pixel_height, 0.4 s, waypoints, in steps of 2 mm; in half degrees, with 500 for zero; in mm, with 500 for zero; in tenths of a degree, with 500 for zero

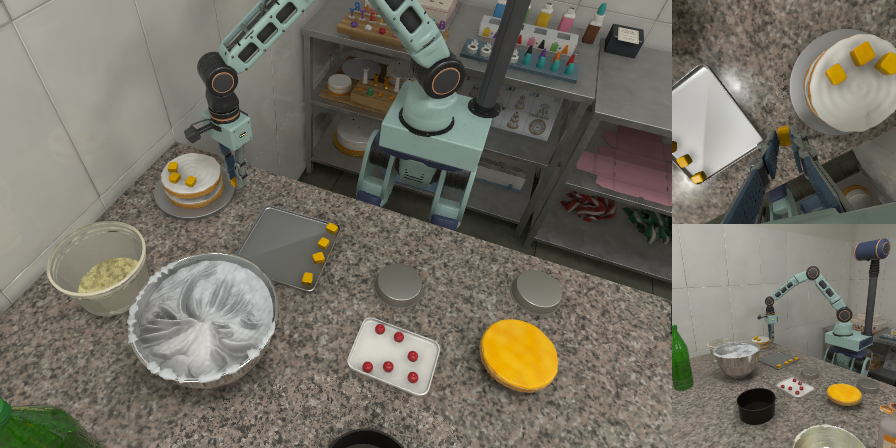R -215 809 837, 1 100 0, -79 1 62, 19. Base. Camera 1784, 3 76 65, 100 -3 0

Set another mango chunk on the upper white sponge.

R205160496500504501498 B500500500
